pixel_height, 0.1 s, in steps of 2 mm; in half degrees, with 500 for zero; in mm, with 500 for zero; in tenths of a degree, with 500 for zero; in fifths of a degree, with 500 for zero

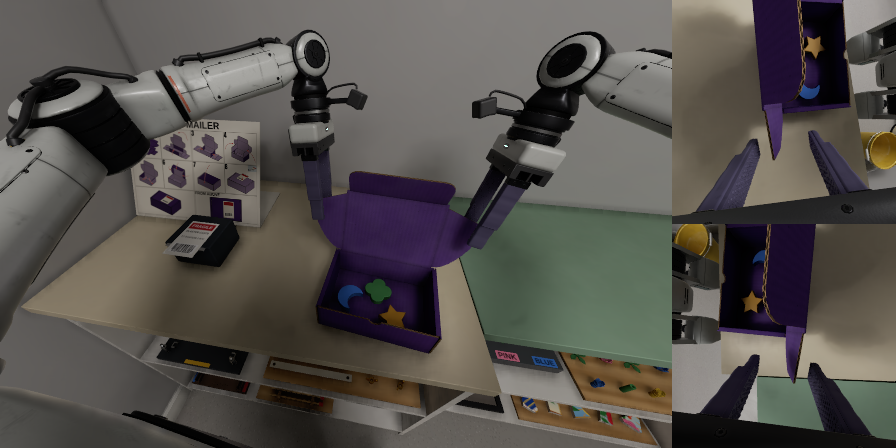R 259 292 307, -19 97 -17, 31 23 92, 65. L -29 293 385, 8 97 -24, -20 -22 -96, 66. Base. Head 15 42. Camera 1330, 0 67 74, 100 0 0

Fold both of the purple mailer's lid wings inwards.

R472229519500500500460 L322205519500500500460 B500500500 E500500
